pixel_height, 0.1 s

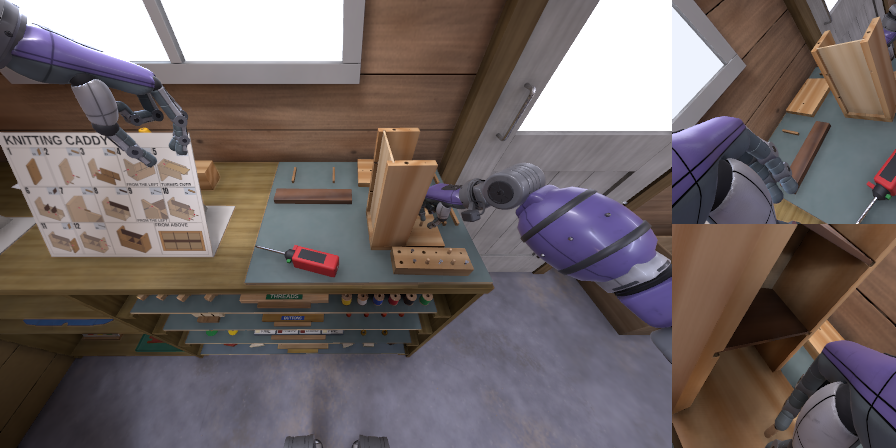R 241 442 400, -2 100 4, -50 -5 86, 4, tips 15 31 125, 16 57 123, 7 43 75, -10 40 66. L -242 167 283, 0 100 0, -58 0 -82, 24, tips 15 -27 124, 24 -66 125, 7 -67 125, -10 -40 66. Base. Head 0 49. Camera 502, 0 75 66, 100 0 0

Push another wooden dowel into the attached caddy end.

R425226038496500498506t500499500i498513505m500500500r500500500 L162148335500500500501t500500500i500500500m500500500r500500500 B500500500 E499499
